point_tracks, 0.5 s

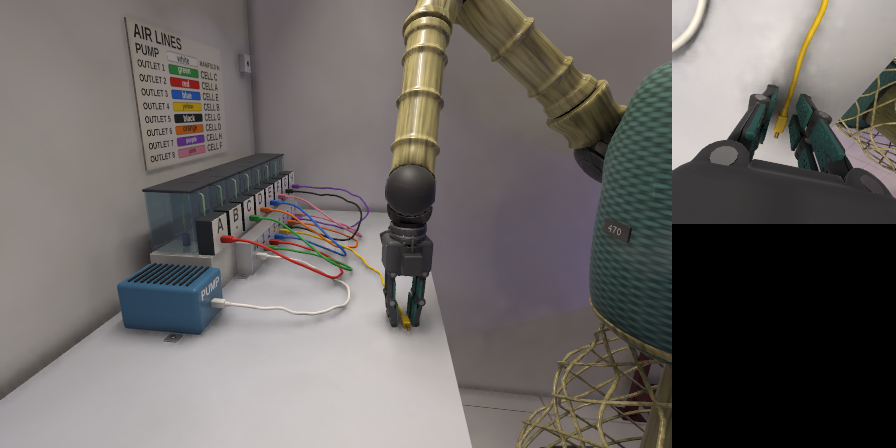R 125 164 706, -1 96 29, 100 -1 5, 27. Base. Camera 379, 1 -96 -29
0: (405.6, 250.4, 0.672)
1: (389.3, 310.7, 0.705)
2: (414.1, 310.1, 0.708)
base: (0.000, 0.000, 0.000)

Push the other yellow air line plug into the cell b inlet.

0: (405.8, 251.4, 0.673)
1: (396.6, 311.3, 0.707)
2: (407.1, 311.1, 0.708)
